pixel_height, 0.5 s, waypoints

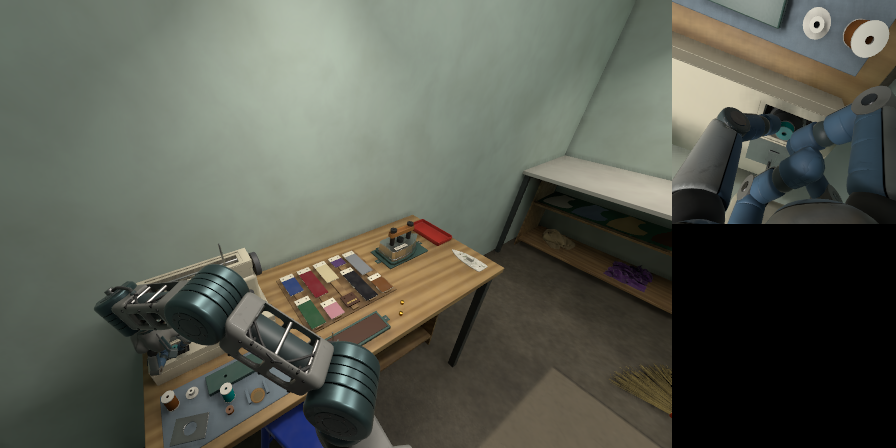R -459 701 458, -5 97 25, -99 -2 -13, 16, tips 0 -18 158, 21 0 125, 0 17 157, 23 0 98. Base. Camera 802, 0 54 84, 100 0 0

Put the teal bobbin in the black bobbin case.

R172343096501500502485t500502498i500500500m500497499r500500500 B500500500
